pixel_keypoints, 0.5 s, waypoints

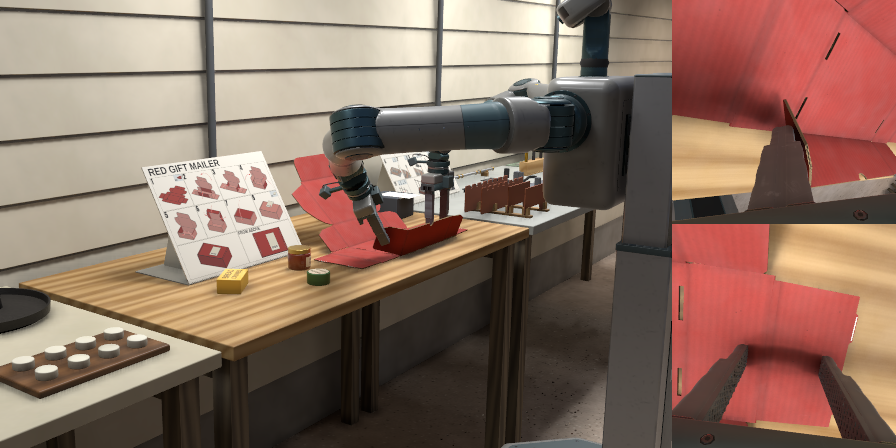R 307 6 2489, 0 98 21, 58 -17 80, 77. L 125 40 2125, 39 71 59, -3 -63 78, 0. Base. Camera 534, 0 -98 -21

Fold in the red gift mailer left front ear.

R600447501591509501606501501 L550473537564516537566526535 B500500500
